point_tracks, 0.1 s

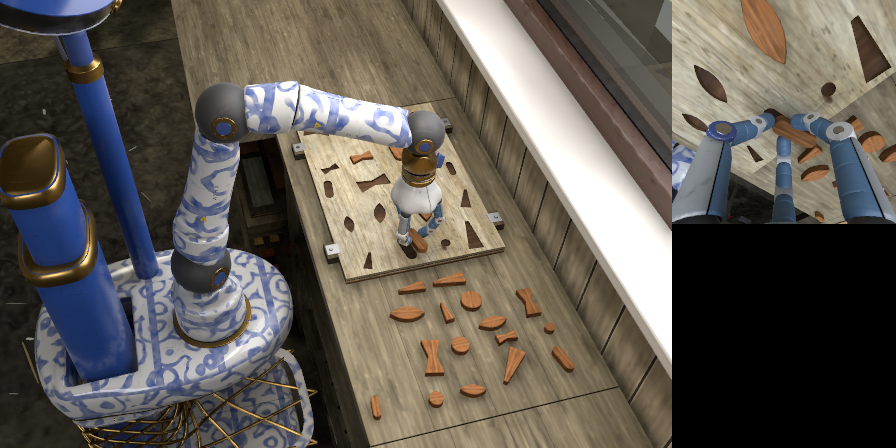R 146 15 1439, 1 66 75, 50 65 -57, 22, tips 0 -21 147, 16 8 146, -16 9 147. Base. Camera 1943, 0 -66 -75
0: (415.9, 186.9, 1.349)
1: (405.1, 223.5, 1.451)
2: (417.4, 237.9, 1.427)
3: (0.000, -0.021, 0.147)
4: (0.016, 0.008, 0.146)
5: (-0.016, 0.009, 0.147)
base: (0.000, 0.000, 0.000)

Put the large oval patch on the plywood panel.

0: (408.7, 188.1, 1.358)
1: (400.6, 226.7, 1.457)
2: (407.3, 236.3, 1.440)
3: (0.000, -0.019, 0.146)
4: (0.006, 0.006, 0.142)
5: (-0.007, 0.008, 0.143)
